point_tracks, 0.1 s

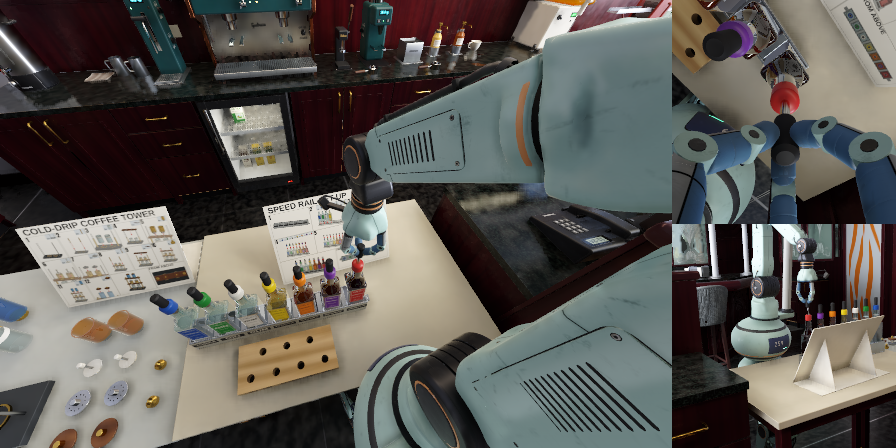R 57 57 541, 0 64 77, 80 -46 38, 11, tips 0 -12 145, 12 7 145, -13 7 146. Base. Camera 1552, 0 -63 -77
0: (364.0, 213.0, 0.448)
1: (354.0, 250.3, 0.535)
2: (364.0, 243.7, 0.547)
3: (0.000, -0.012, 0.145)
4: (0.012, 0.007, 0.145)
5: (-0.013, 0.007, 0.146)
base: (0.000, 0.000, 0.000)

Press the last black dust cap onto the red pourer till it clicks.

0: (363.5, 216.7, 0.457)
1: (352.4, 253.6, 0.542)
2: (364.7, 245.5, 0.557)
3: (0.000, 0.011, 0.131)
4: (-0.018, -0.009, 0.122)
5: (0.019, -0.011, 0.120)
